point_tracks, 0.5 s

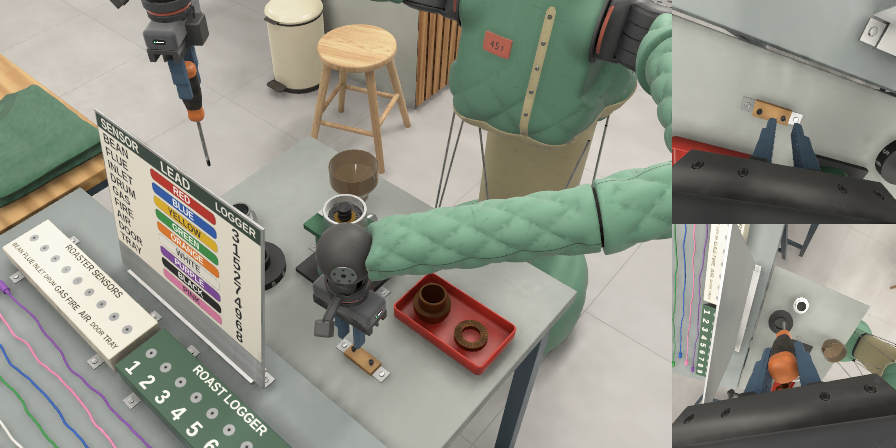R -228 -217 1031, 6 69 72, 17 -72 68, 29. L 26 184 1104, 5 68 73, -78 -42 46, 22. Camera 989, -5 -69 -72
0: (169.7, 11.6, 0.945)
1: (182.8, 92.2, 1.015)
2: (192.9, 74.1, 1.048)
10: (347.6, 290.1, 1.017)
11: (340.5, 328.0, 1.114)
12: (360.7, 340.7, 1.094)

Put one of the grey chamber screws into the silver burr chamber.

0: (169.7, 10.9, 0.945)
1: (183.4, 90.5, 1.017)
2: (192.4, 74.4, 1.046)
10: (348.2, 291.7, 1.021)
11: (340.9, 329.6, 1.118)
12: (360.9, 342.4, 1.098)
